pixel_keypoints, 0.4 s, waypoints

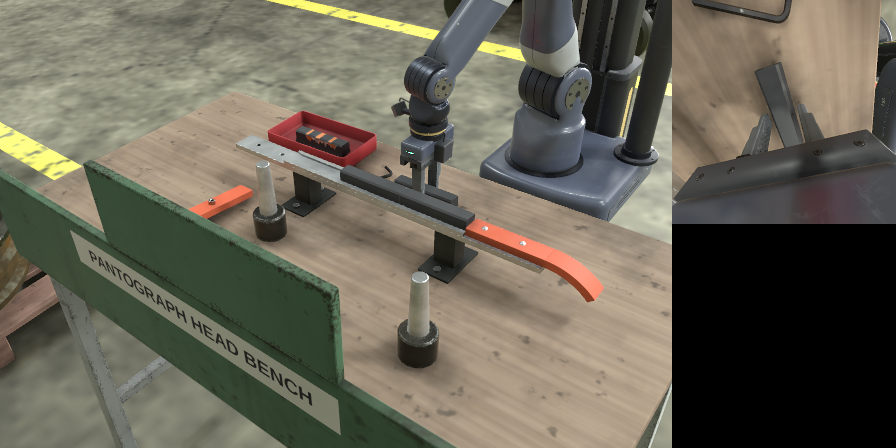R 174 -69 1300, 5 80 60, 63 -49 60, 40. Base. Camera 744, -5 -81 -59

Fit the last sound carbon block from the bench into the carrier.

R590363501586449510591442491 B500500501
